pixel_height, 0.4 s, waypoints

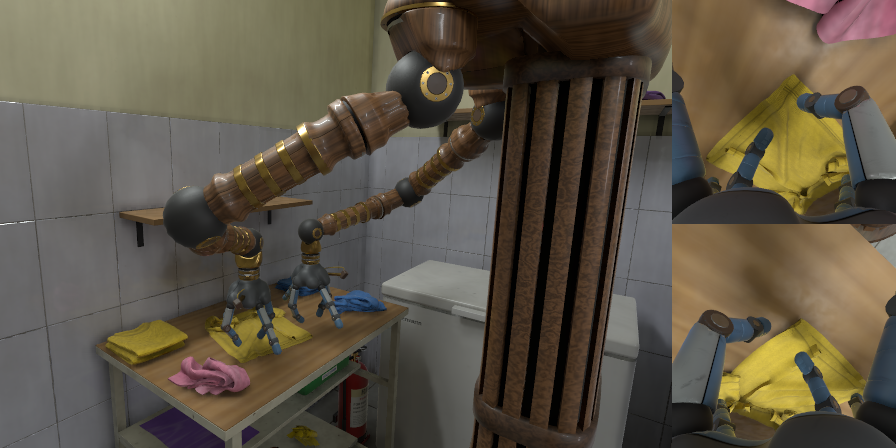R -71 524 1229, 1 100 0, -76 1 -65, 52, tips 0 -36 179, 146 0 157, 0 35 179, -147 0 157. L -239 531 1076, 0 100 0, -75 0 -67, 51, tips 0 36 179, 146 0 157, 0 -35 178, -146 0 157. Base. Camera 592, 0 17 98, 100 -3 0

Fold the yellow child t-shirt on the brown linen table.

R305322044500508501501t500501500i501500500m500500500r500500500 L254339043500499500499t500499499i500500500m500500500r500500501 B500500500
